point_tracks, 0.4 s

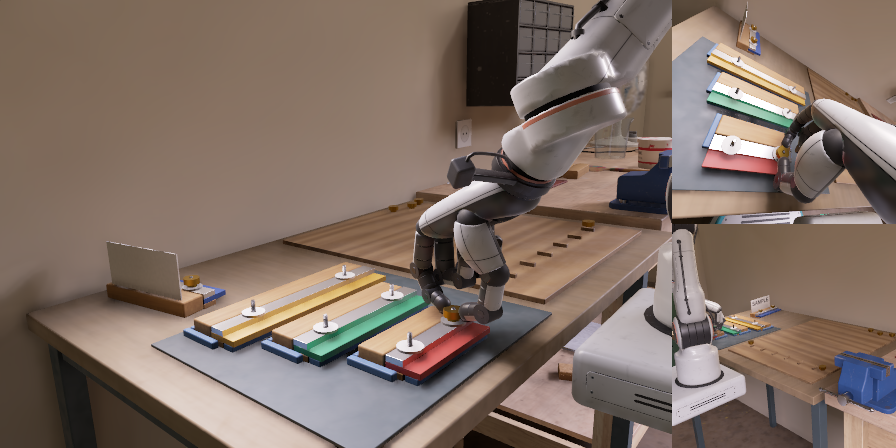R 148 115 694, 4 97 24, -45 -19 87, 7, tips 20 46 154, 27 85 157, 9 63 99, -14 59 88, -30 57 79. Camera 317, -4 -97 -24
0: (455.5, 221.4, 0.666)
1: (462.0, 319.8, 0.683)
2: (448.1, 312.5, 0.706)
3: (0.020, 0.046, 0.154)
4: (0.027, 0.085, 0.157)
5: (0.009, 0.063, 0.099)
6: (-0.014, 0.059, 0.088)
7: (-0.030, 0.057, 0.079)

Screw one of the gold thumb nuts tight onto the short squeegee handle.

0: (455.0, 221.7, 0.665)
1: (463.0, 321.0, 0.680)
2: (446.0, 312.0, 0.708)
3: (0.024, 0.041, 0.154)
4: (0.025, 0.089, 0.156)
6: (-0.014, 0.059, 0.087)
